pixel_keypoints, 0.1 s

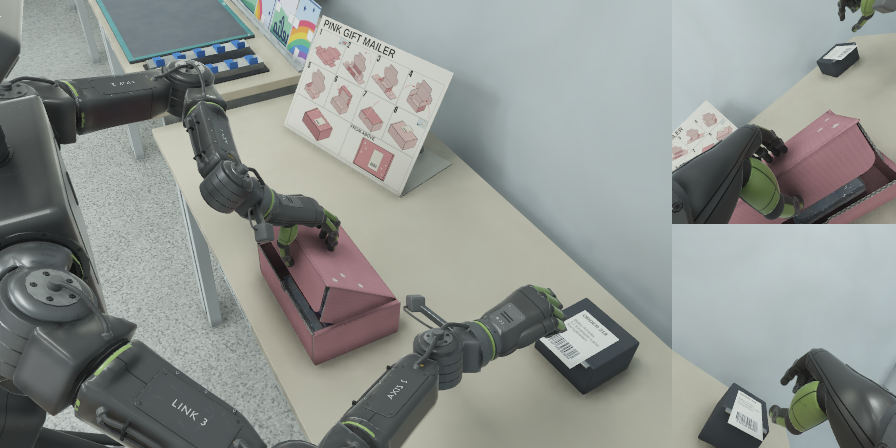R 317 145 972, 65 28 71, 59 -77 -24, 19, tips 15 23 125, 15 70 126, 6 44 74, -10 40 66, -21 39 60. L -44 49 1132, 13 71 70, -89 39 -23, 64, tips 15 -6 124, 21 -83 125, 4 -87 125, -13 -82 122, -27 -84 109. Base. Camera 1733, -1 -75 -66

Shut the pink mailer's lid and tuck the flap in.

R669618500697651500712628501t500500500i500500499m500500500l500500500 L460471503458554507491531501t501493500i500504500m500502500r500502500l500501500 B500500500
